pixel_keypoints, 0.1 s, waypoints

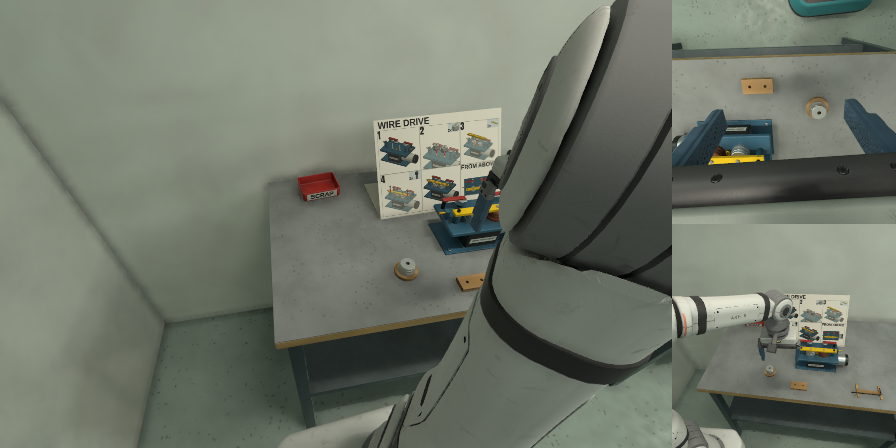R 303 -11 566, 0 73 69, -97 16 -17, 110. Base. Camera 697, 0 -72 -69

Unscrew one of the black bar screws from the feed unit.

R698402488701481491636500490 B499501412
